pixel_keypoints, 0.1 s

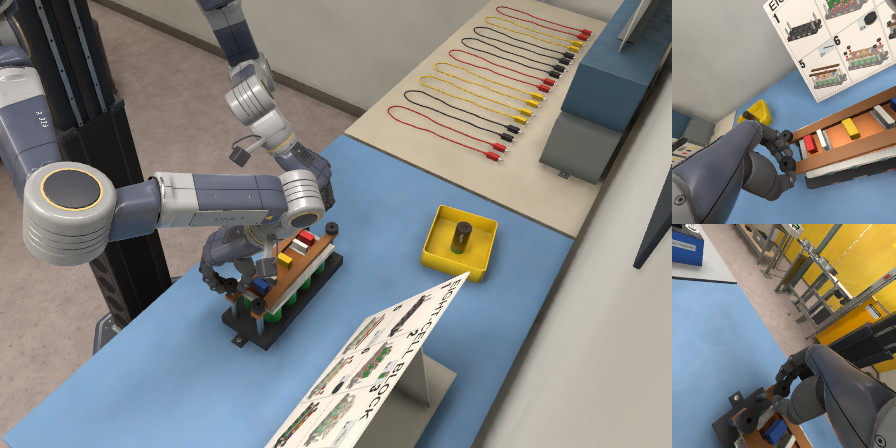R -179 104 940, -5 68 73, -99 -12 4, 18, tips 14 30 124, 23 62 125, 6 64 125, -10 43 56, -22 42 51. L -56 -28 1069, -5 68 73, -93 -29 21, 17, tips 15 -30 124, 24 -63 125, 6 -62 125, -10 -43 56, -22 -42 51. Base. Camera 889, 5 -68 -73

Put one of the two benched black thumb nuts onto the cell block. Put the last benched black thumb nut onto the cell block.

R389522502403592502389590502t500509498i500498499m500494498r500500500l500500500 L471409503464475502475480505t502488496i499507498m500505498r500501501l500500500 B500500500
